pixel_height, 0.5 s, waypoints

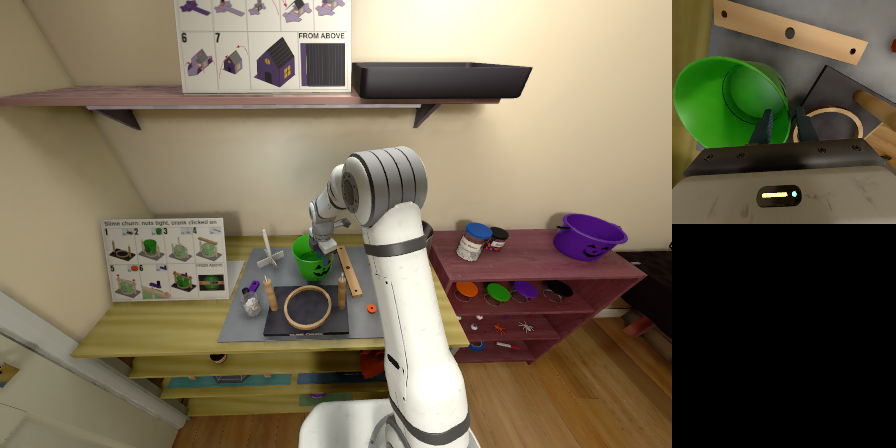R -49 600 568, -5 100 7, 53 9 -84, 32. Base. Camera 728, 0 61 79, 100 0 0

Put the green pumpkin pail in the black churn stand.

R322261115501500500500 B500500500
